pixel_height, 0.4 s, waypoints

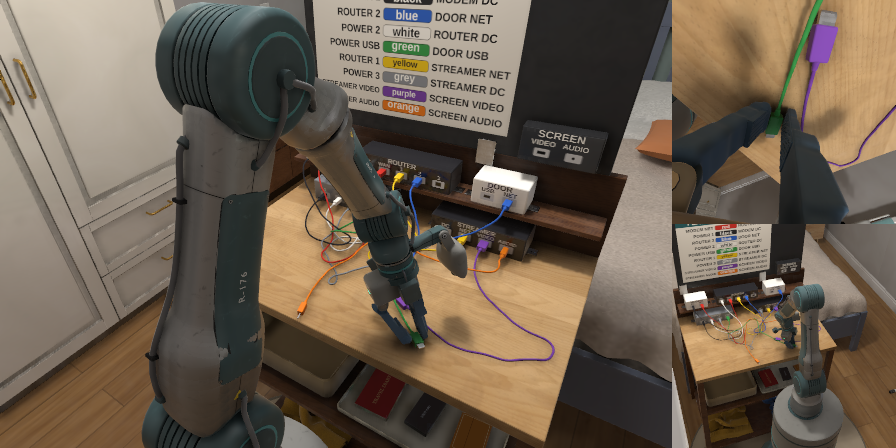R 122 628 568, 28 95 -11, 92 -24 30, 18. Base. Camera 645, -3 56 83, 100 5 0

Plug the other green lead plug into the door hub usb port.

R418331012500500500500
